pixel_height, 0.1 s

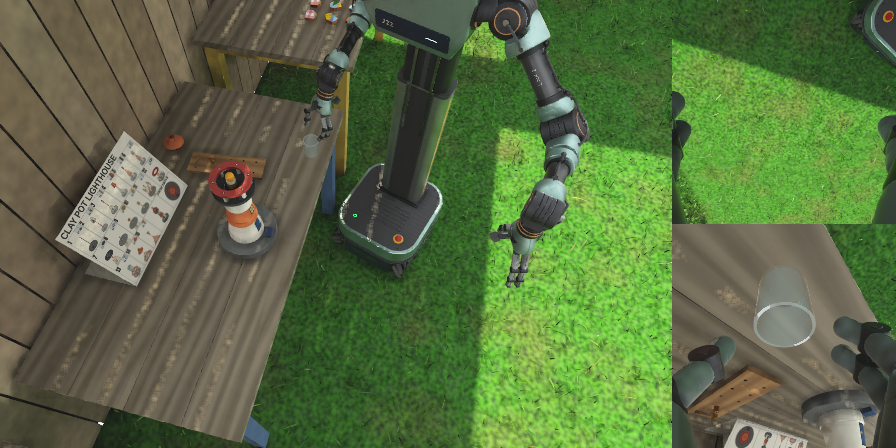R -75 1329 1172, -26 94 -23, 64 0 -76, 72, tips 0 -45 146, 12 44 147, -12 44 147. L 459 1106 540, -1 100 0, -3 0 100, 126, tips 0 79 143, 12 -78 144, -12 -78 144. Base. Camera 1444, 0 87 50, 100 0 0

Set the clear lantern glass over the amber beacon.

R313133098500500500499t500500500i500501500m500500500 L506255339500500500500t500501500i500500501m500500501 B500500500
